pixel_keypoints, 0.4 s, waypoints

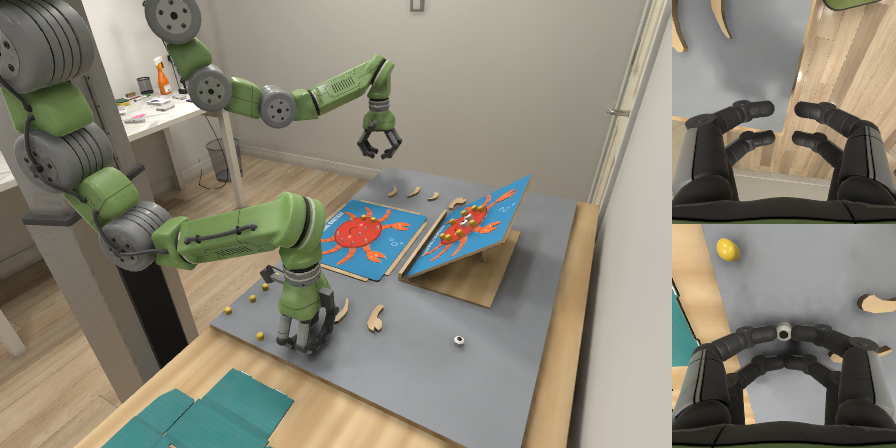R -44 210 746, 6 85 53, 51 -48 71, 12, tips 18 -14 130, 18 14 130, -18 6 130, -18 -6 130. L 135 -208 1280, 7 85 52, -93 -14 35, 19, tips 18 17 131, 18 -17 131, -18 -17 130, -18 17 130. Base. Camera 580, -6 -85 -53

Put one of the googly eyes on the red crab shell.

R469575496473658503479647491t500506497i500492496m500492495r500508495 L542342500537398499547399501t500499500i500500500m500500500r500499500
